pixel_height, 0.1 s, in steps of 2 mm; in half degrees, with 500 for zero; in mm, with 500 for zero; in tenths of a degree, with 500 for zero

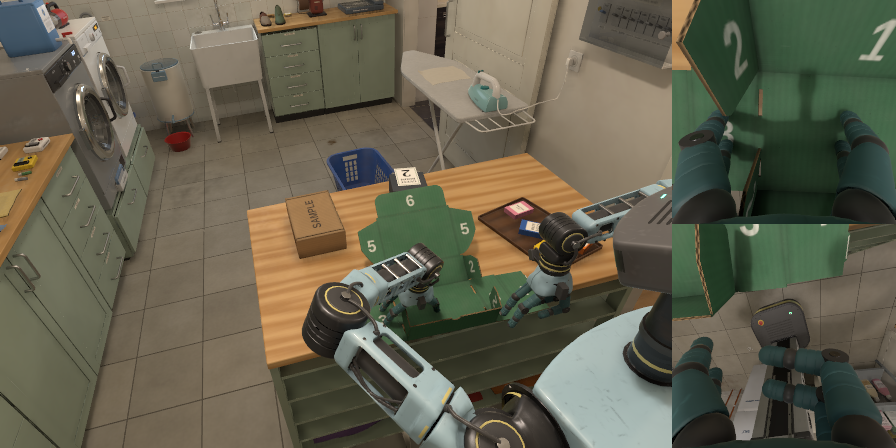R 403 783 619, -1 99 -11, 100 2 10, 50, tips 19 -79 125, 19 -13 105, -19 -13 105, -19 -78 125. L 121 847 712, -6 96 26, 97 0 23, 112, tips 18 66 131, 19 -66 131, -19 -67 130, -19 68 130. Base. Camera 1756, -5 62 79, 100 8 0

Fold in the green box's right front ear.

R537301501501499500516t500526507i500541526m500542527r500526506 L408310450500500502500t500500500i500500500m500504502r500492503 B500500500
